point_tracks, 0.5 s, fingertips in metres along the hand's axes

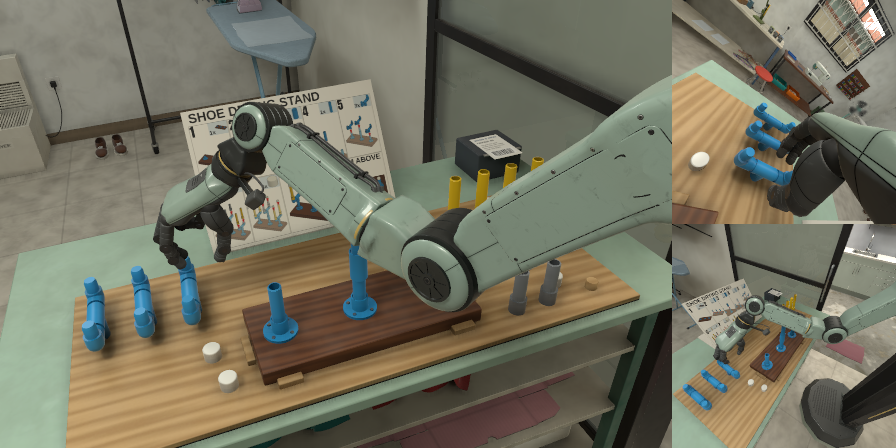R -229 51 948, 0 76 65, -100 4 -5, 44, tips 19 24 148, 31 87 150, 8 88 150, -13 48 80. Base. Camera 695, -6 -83 -55
0: (187.0, 197.2, 0.870)
1: (218.1, 252.8, 0.949)
2: (179.5, 254.3, 0.946)
3 thumb: (0.019, 0.024, 0.148)
4 index: (0.031, 0.087, 0.150)
5 middle: (0.008, 0.088, 0.150)
6 ring: (-0.013, 0.048, 0.080)
base: (0.000, 0.000, 0.000)

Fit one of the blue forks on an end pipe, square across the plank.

0: (174.9, 226.2, 0.901)
1: (203.8, 273.3, 0.990)
2: (166.4, 279.9, 0.975)
4 index: (0.031, 0.088, 0.151)
